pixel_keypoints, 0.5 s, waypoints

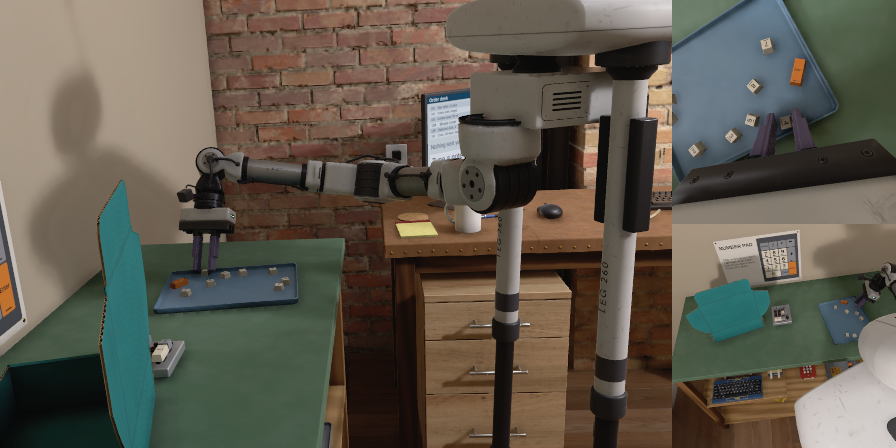R -280 88 1399, -3 98 -22, -98 1 20, 22. Base. Camera 475, -5 -96 -27

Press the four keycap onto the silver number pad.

R373476499373558501364558498 B500500500
